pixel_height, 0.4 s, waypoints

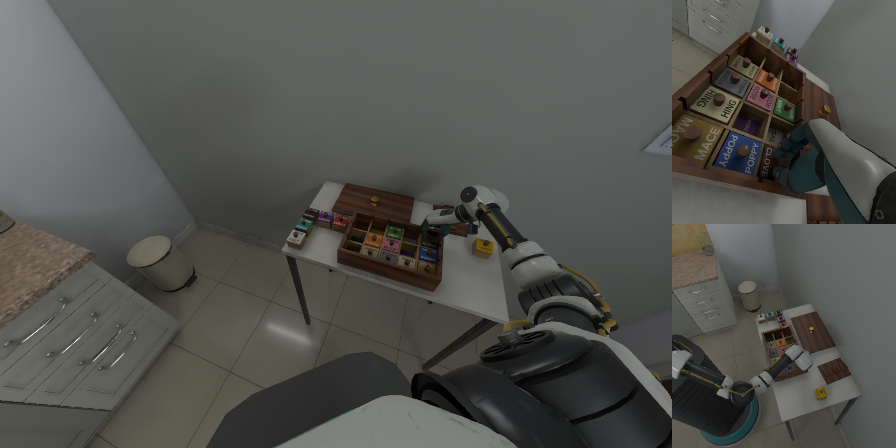R 339 626 505, 2 100 -4, -84 4 55, 9, tips 14 34 124, 24 57 125, 6 59 125, -10 43 56, -22 42 51. Base. Camera 699, 0 74 68, 100 0 0

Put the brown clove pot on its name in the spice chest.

R430238070500500500491t502508498i499495498m500497499r500500500l500500500 B500500500
